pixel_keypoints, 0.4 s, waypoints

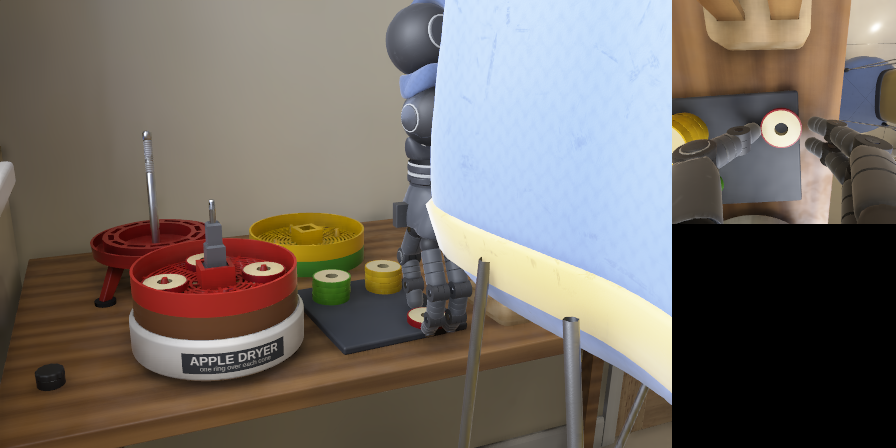R 126 115 892, 2 96 29, 28 28 -92, 60, tips 0 -42 177, 15 40 178, -15 40 178. Base. Camera 400, 0 -96 -28

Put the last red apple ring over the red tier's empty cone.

R588513481578611495603652497t500500500i500500500m500501500 B500500500
